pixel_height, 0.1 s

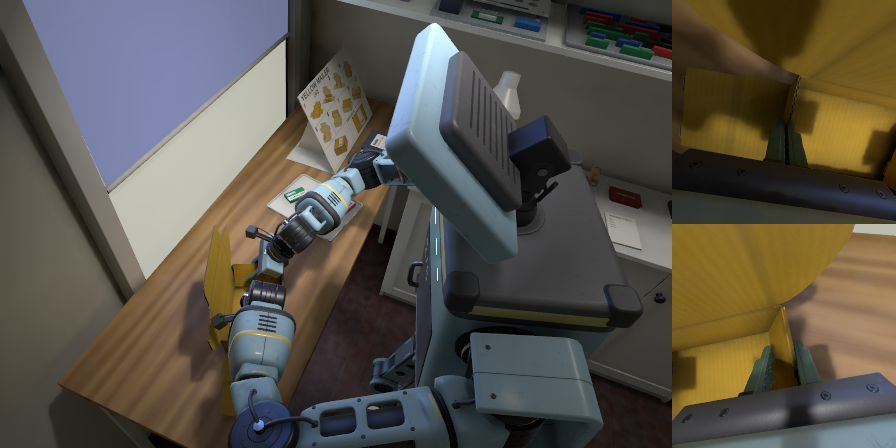R -149 940 652, -58 81 -1, -6 -3 100, 27. L -127 944 451, -23 97 -1, -4 0 100, 2. Base. Camera 987, 6 74 67, 100 -8 0

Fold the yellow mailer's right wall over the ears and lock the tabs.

R251274029496500499493 L248344042500500500498 B500500500
